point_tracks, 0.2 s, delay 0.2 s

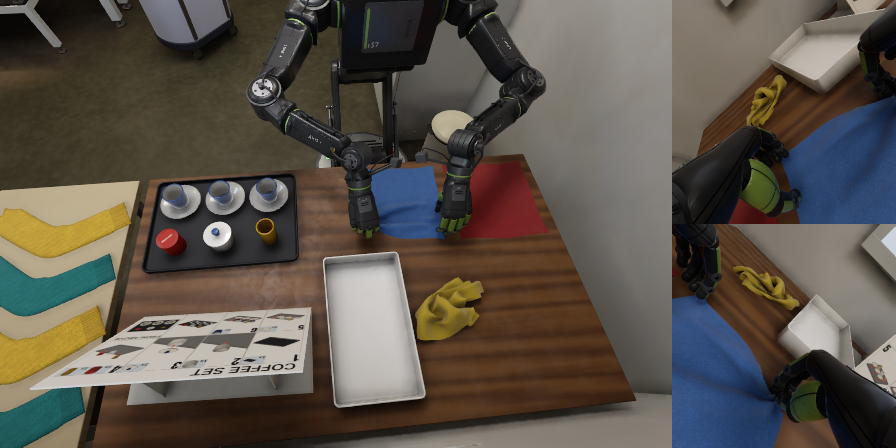R 89 12 874, 0 45 89, 23 87 -43, 0, tips 16 46 122, 28 51 124, 6 53 125, -10 43 56, -22 42 51. L 295 -14 868, -1 44 90, 1 -90 44, 46, tips 15 -15 124, 21 -77 126, 4 -76 125, -13 -76 121, -27 -78 109. Base. Camera 802, 1 -44 -90
0: (370.2, 206.6, 0.767)
1: (364.9, 224.3, 0.878)
2: (366.8, 230.4, 0.870)
3: (0.016, 0.046, 0.122)
4: (0.028, 0.051, 0.124)
5: (0.006, 0.053, 0.125)
6: (-0.010, 0.043, 0.056)
7: (-0.022, 0.042, 0.051)
10: (453.5, 196.4, 0.760)
11: (437.0, 207.8, 0.883)
12: (440.1, 228.6, 0.854)
13: (0.015, -0.015, 0.124)
14: (0.021, -0.077, 0.126)
15: (0.004, -0.076, 0.125)
16: (-0.013, -0.076, 0.121)
17: (-0.027, -0.078, 0.109)
base: (0.000, 0.000, 0.000)

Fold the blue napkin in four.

0: (370.2, 207.0, 0.768)
1: (364.8, 224.6, 0.880)
2: (366.7, 230.7, 0.871)
3: (0.021, 0.077, 0.103)
4: (0.019, 0.037, 0.117)
5: (0.005, 0.035, 0.114)
6: (-0.011, 0.043, 0.057)
10: (451.8, 197.5, 0.767)
11: (435.9, 210.6, 0.886)
12: (438.4, 227.3, 0.863)
13: (0.015, -0.024, 0.123)
14: (0.021, -0.070, 0.125)
15: (0.004, -0.071, 0.124)
16: (-0.013, -0.073, 0.121)
17: (-0.027, -0.075, 0.109)
